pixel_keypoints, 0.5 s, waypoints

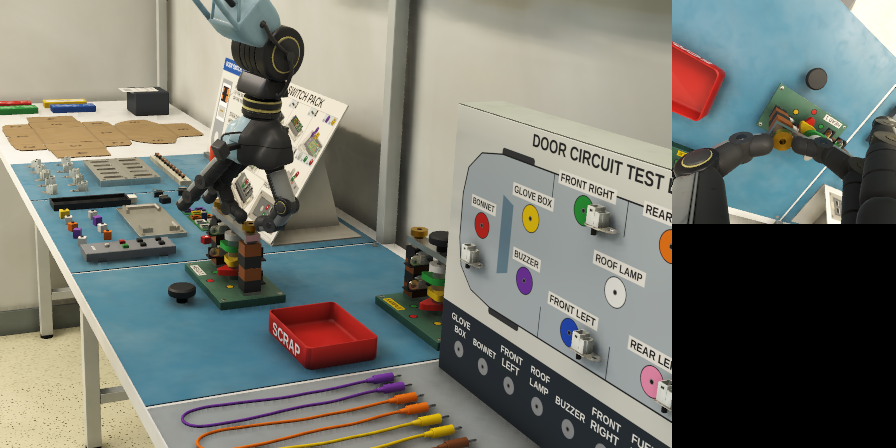R -136 0 1520, -13 93 34, -80 -30 53, 20, tips 0 -25 158, 30 116 164, 0 19 160, -30 117 164. Base. Camera 564, 4 -96 -28

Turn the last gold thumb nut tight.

R414393497413505500414496501t500504498i500499500m500495498r500499501 B500500499
